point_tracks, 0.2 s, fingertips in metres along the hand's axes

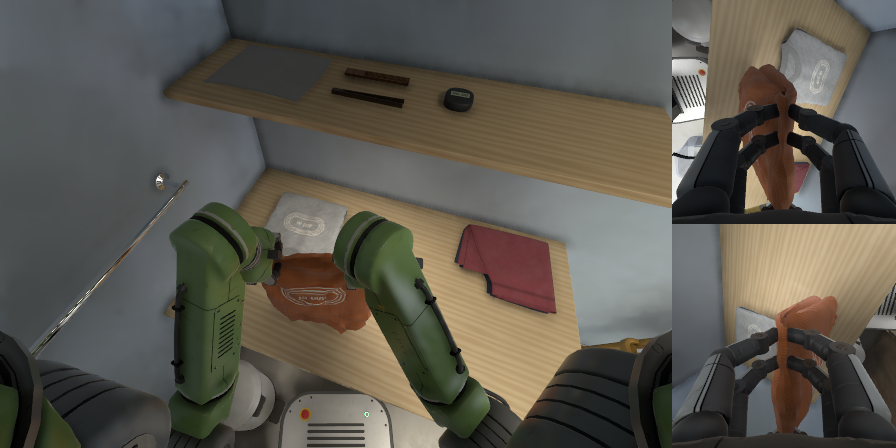R 50 82 575, 2 20 98, -5 98 -20, 3, tips 19 -10 144, 18 9 143, -18 9 143, -18 -10 144. L -137 74 581, 2 21 98, 5 -98 20, 3, tips 18 9 144, 18 -10 144, -18 -9 144, -18 9 143. Base. Head 0 54. Camera 886, 0 -58 -81
0: (364.3, 258.7, 0.458)
1: (360.0, 257.8, 0.578)
2: (359.6, 269.2, 0.573)
3 thumb: (0.019, -0.010, 0.144)
4 index: (0.018, 0.009, 0.143)
5 middle: (-0.018, 0.009, 0.143)
6 ring: (-0.018, -0.010, 0.144)
10: (249.6, 252.9, 0.464)
11: (268.8, 253.2, 0.583)
12: (267.6, 264.6, 0.579)
13 thumb: (0.018, 0.009, 0.144)
14 index: (0.018, -0.010, 0.144)
15 middle: (-0.018, -0.009, 0.144)
16 ring: (-0.018, 0.009, 0.143)
base: (0.000, 0.000, 0.000)
head: (-0.001, 0.950)

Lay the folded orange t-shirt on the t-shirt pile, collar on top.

0: (352.2, 254.7, 0.463)
1: (351.1, 256.0, 0.583)
2: (350.4, 265.7, 0.578)
3 thumb: (0.018, 0.019, 0.125)
4 index: (0.018, -0.030, 0.115)
5 middle: (-0.018, -0.030, 0.114)
6 ring: (-0.018, 0.031, 0.114)
10: (239.5, 246.4, 0.472)
11: (261.1, 249.4, 0.591)
12: (259.8, 259.0, 0.587)
13 thumb: (0.019, -0.018, 0.126)
14 index: (0.018, 0.030, 0.114)
15 middle: (-0.018, 0.030, 0.114)
16 ring: (-0.018, -0.030, 0.114)
